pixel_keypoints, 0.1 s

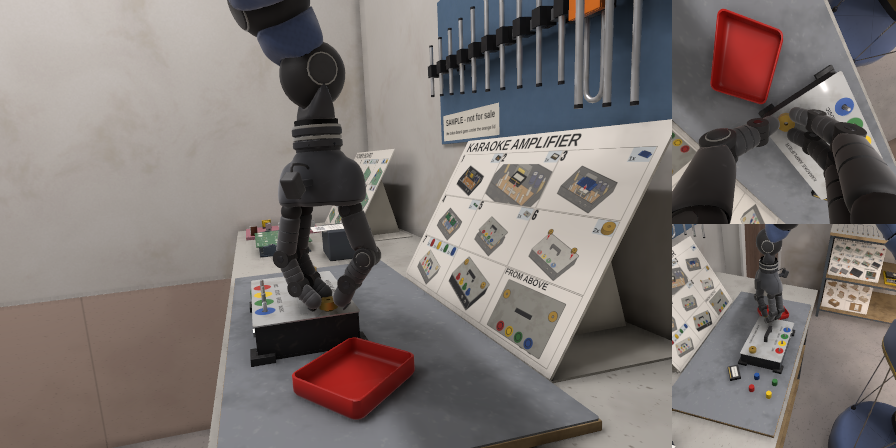R -8 85 528, 7 98 16, -90 0 43, 11, tips 0 -17 176, 15 16 178, -15 15 178. Base. Camera 252, -7 -98 -16

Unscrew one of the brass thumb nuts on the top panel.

R486459503500598515485600491t500508497i500493498m500494498 B500500500
